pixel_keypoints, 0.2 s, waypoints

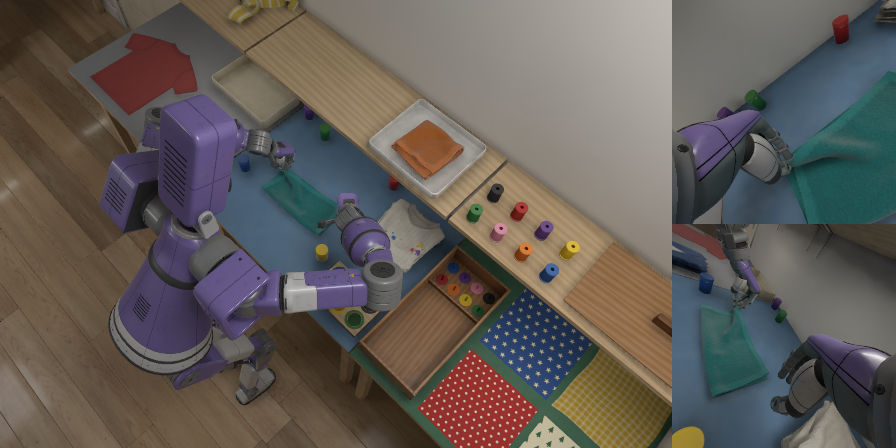R 24 -27 1712, -2 40 92, 1 -92 40, 28, tips 15 25 124, 21 68 125, 4 69 125, -13 69 121. L -183 -196 1886, -12 55 83, -71 54 -45, 0, tips 15 -43 122, 22 -56 125, 4 -53 123, -12 -51 122. Base. Camera 2353, 1 -47 -88

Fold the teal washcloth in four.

R507461500506498499506473501t500500500i500501500m500500500r500500500 L446381492444417493448413493t502491497i499509497m500500500r500500500 B500500500
